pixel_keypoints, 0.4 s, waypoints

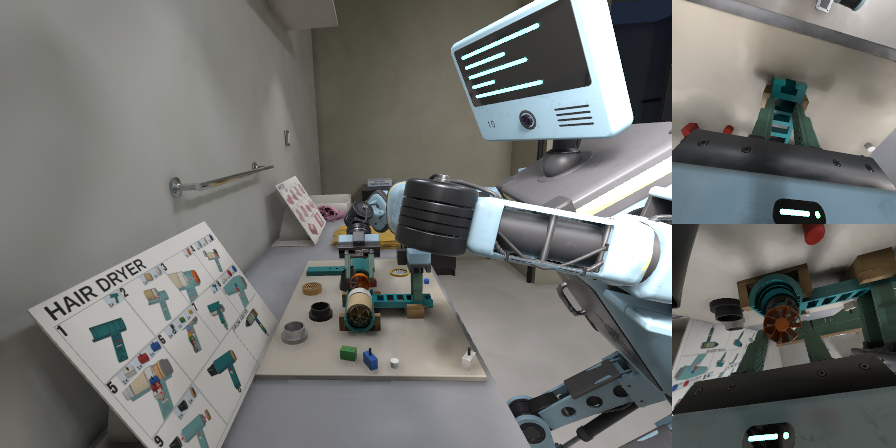R 60 132 851, -3 75 -66, 100 -4 -9, 47. L 194 166 812, 6 97 23, -8 24 -97, 26. Base. Camera 424, -5 -97 -23

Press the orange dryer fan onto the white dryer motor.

R522531504511586503534585504 L579534502580612498578598506 B500500500
